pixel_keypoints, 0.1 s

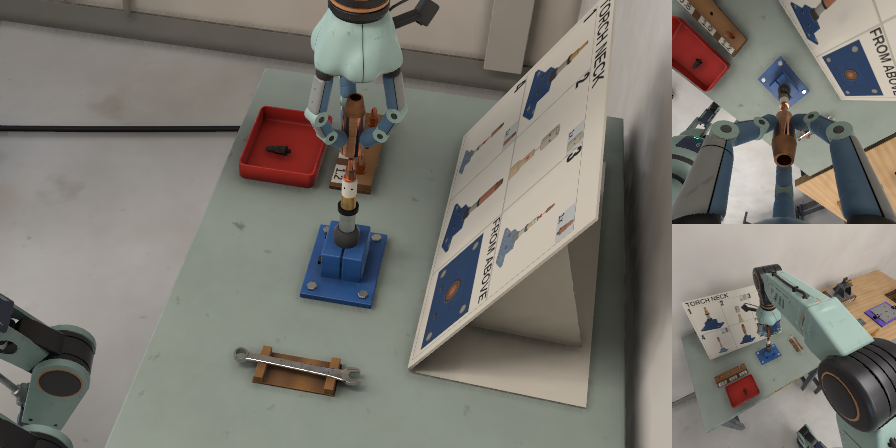R 17 -100 1132, -3 73 68, 12 68 -72, 17, tips 0 -17 145, 15 9 146, -13 8 145. Camera 907, 4 -73 -68

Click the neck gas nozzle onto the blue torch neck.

R520220503512349501517377504t500526484i470480474m531482475
